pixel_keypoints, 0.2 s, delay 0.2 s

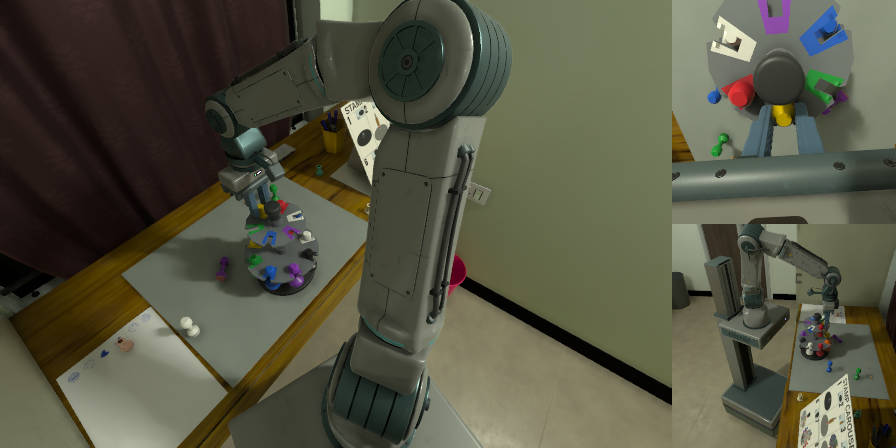R -166 -37 676, 1 66 75, -61 60 -52, 21. Base. Camera 697, 0 -66 -75

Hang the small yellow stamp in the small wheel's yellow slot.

R411409504432466507416484500 B500500500
